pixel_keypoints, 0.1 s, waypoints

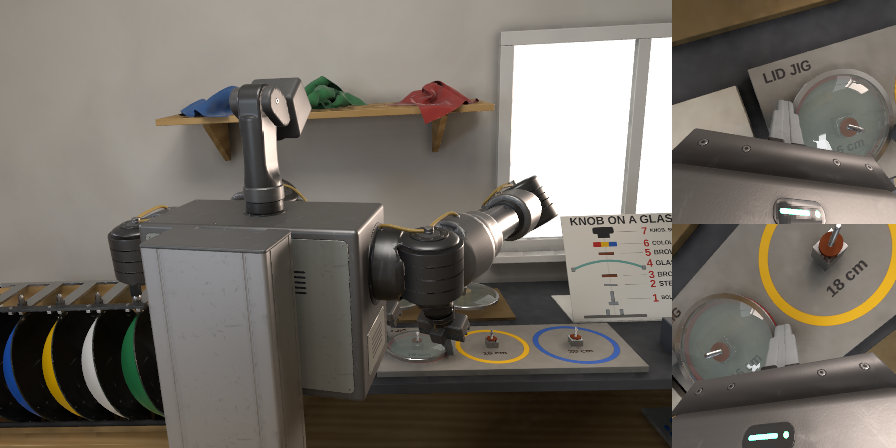R 280 305 1378, 30 74 61, 84 10 -54, 0. L 131 286 1471, 29 74 61, 84 11 -53, 0. Base. Camera 1497, -5 -96 -26

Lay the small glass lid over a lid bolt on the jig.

R604639499610684499617687499 L537617501553664499543661502 B500500500
